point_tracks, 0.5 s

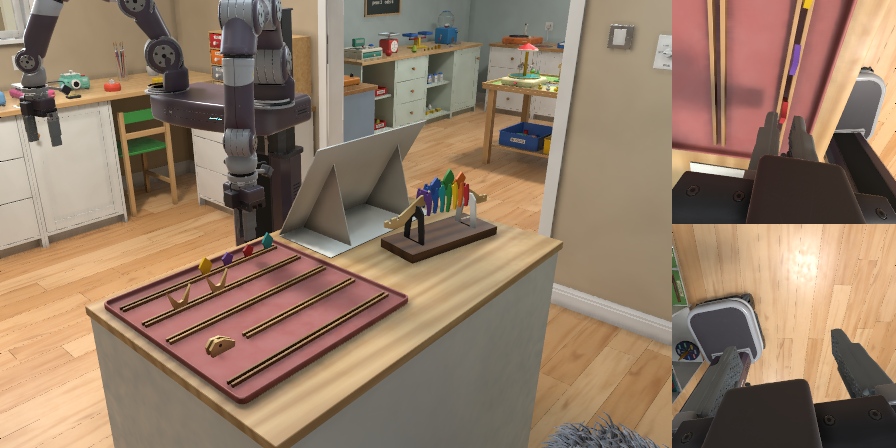R -844 -245 1751, 0 92 39, -87 -19 46, 94. L -213 22 1435, 0 92 40, -73 -27 62, 14. Base. Camera 650, 0 -92 -39
0: (35.7, 96.9, 1.704)
1: (56.7, 140.9, 1.725)
2: (31.3, 135.9, 1.777)
10: (242.1, 184.4, 1.387)
11: (240.7, 230.1, 1.445)
12: (250.0, 234.1, 1.424)
base: (0.000, 0.000, 0.000)

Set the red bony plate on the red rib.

0: (35.8, 96.9, 1.705)
1: (56.8, 140.9, 1.725)
2: (31.4, 135.9, 1.778)
10: (242.3, 187.1, 1.390)
11: (240.8, 232.6, 1.449)
12: (250.1, 236.7, 1.427)
